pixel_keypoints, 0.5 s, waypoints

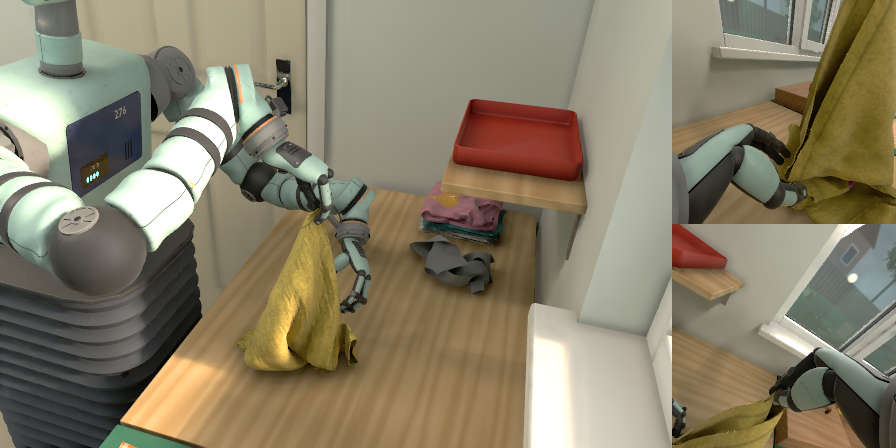R -22 -16 799, 19 81 55, 79 21 -58, 0, tips 12 36 105, 18 40 105, 3 40 106. L -4 133 1002, -57 82 -8, -70 -43 57, 37, tips 13 -15 104, 18 -64 105, 3 -64 105. Base. Camera 723, 2 -85 -52

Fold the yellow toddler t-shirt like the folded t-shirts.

R465369500t504525488i497485493m501490495 L528535493480607491500629494t500497500i500503500m500502500 B500500500
